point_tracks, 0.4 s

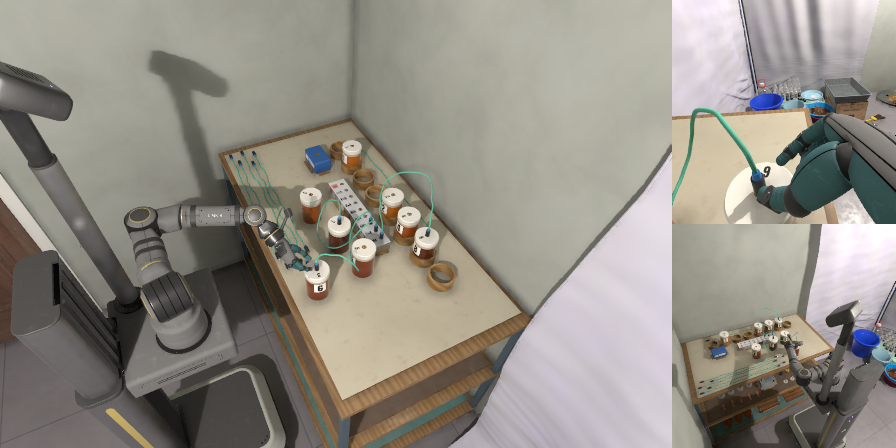R -82 120 1287, 74 38 56, 10 75 -65, 16, tips 12 19 104, 12 58 105, 6 37 56. Base. Camera 1187, 0 -68 -73
0: (276.0, 248.6, 1.220)
1: (307.8, 257.6, 1.299)
2: (308.5, 267.2, 1.275)
3: (0.012, 0.019, 0.104)
4: (0.012, 0.058, 0.105)
5: (0.006, 0.037, 0.056)
base: (0.000, 0.000, 0.000)

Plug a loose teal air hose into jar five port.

0: (262.6, 226.4, 1.170)
1: (296.6, 237.4, 1.248)
2: (297.0, 246.7, 1.226)
3: (0.013, 0.020, 0.105)
4: (0.012, 0.059, 0.105)
5: (0.005, 0.036, 0.061)
